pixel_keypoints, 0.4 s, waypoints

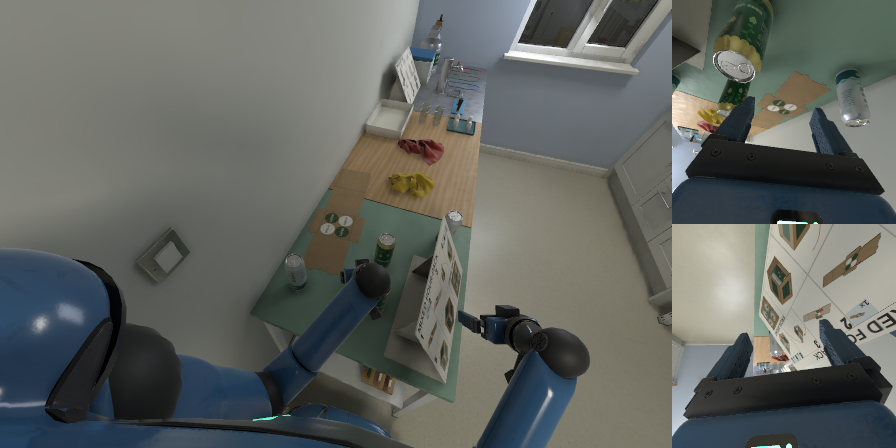R 367 231 661, -1 9 100, -100 1 -1, 94. L 65 150 783, -6 13 99, -100 5 -7, 78. Base. Camera 918, 0 -65 -76

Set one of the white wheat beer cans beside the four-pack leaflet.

R678659500 L500554536472564505501546540 B500500500
